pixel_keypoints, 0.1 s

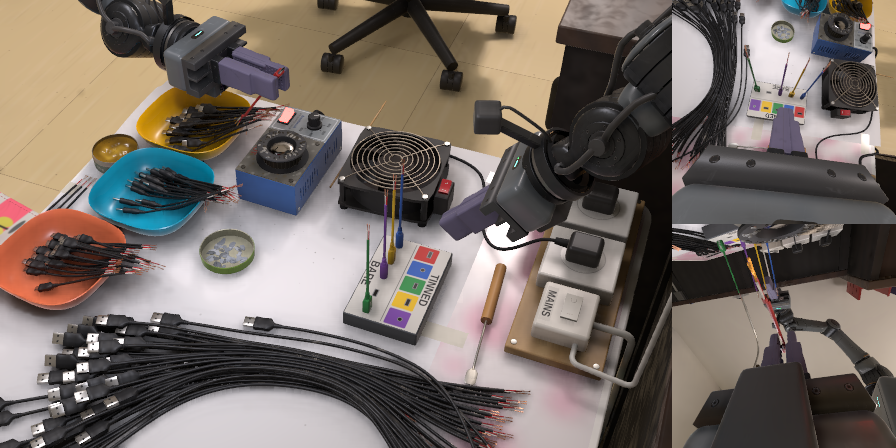R -71 -162 1018, 83 38 -41, 55 -59 59, 11. L 126 -1 931, -58 38 72, 39 -65 66, 0. Base. Camera 780, -2 -71 -70

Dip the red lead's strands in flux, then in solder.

R390253495469306499479293493 L707426500623486501617509498 B500500500
